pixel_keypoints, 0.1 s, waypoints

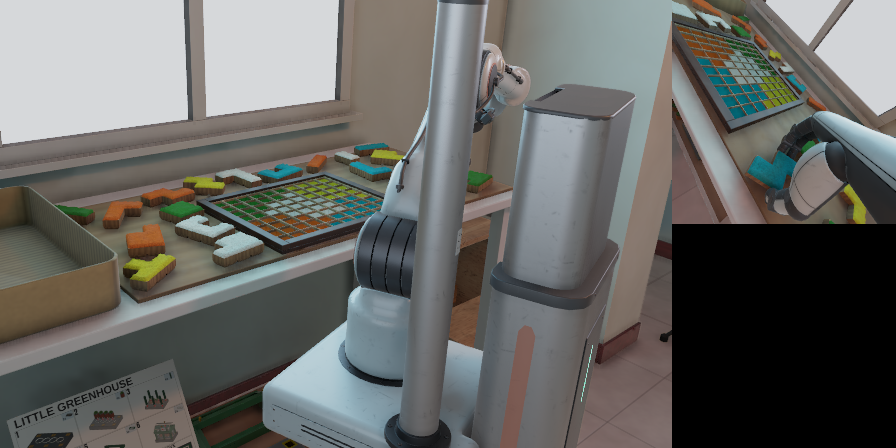R 249 -94 1685, -3 92 38, -92 -18 35, 64, tips 22 24 176, 34 109 178, 9 109 178, -14 57 90, -30 56 81. Base. Camera 570, 4 -93 -37

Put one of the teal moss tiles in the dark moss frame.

R605359496615434497588428495t501519497i499491499m500491498r500500498l501500498 B501500500
